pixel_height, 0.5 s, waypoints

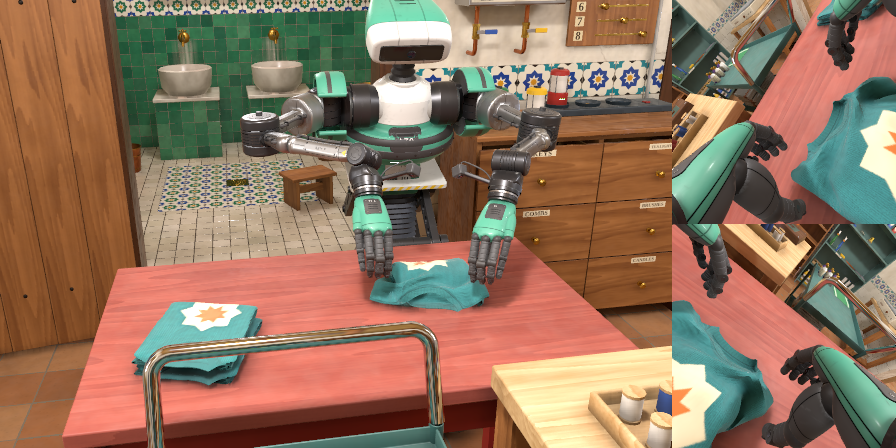R 81 564 1229, 0 100 -1, 13 0 -99, 67, tips 15 6 124, 21 88 125, 4 88 125, -12 88 122, -27 90 109. L 287 567 1203, 0 100 0, 46 0 89, 67, tips 15 -6 124, 21 -88 125, 4 -88 126, -13 -89 122, -27 -87 110. Base. Camera 644, -1 36 93, 100 1 0

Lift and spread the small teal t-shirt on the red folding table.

R379285028500500500501t500500500i500500500m500499500r500500500l500500500 L479291027500528499501t500500500i500500500m500500500r500501500l499496499 B500500500
